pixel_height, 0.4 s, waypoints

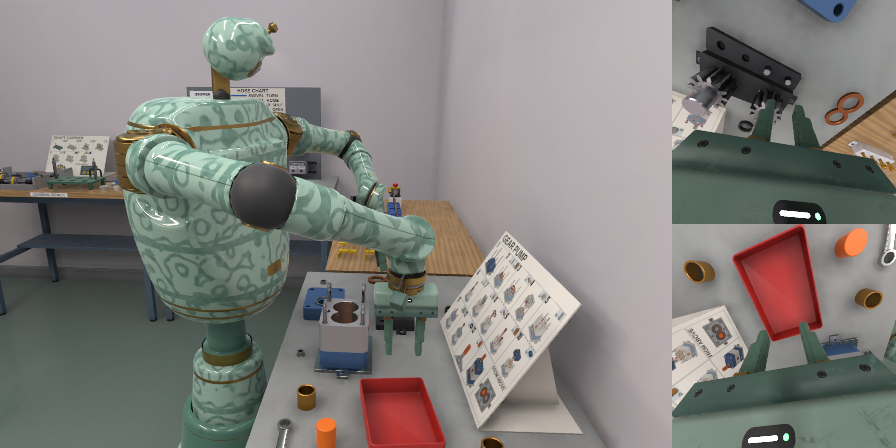R 126 467 782, 1 100 0, -100 1 6, 42. L 133 494 1274, 17 98 4, -17 -1 99, 26. Base. Camera 621, 0 28 96, 100 0 0

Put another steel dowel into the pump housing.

R402346154 L380291040500499500500
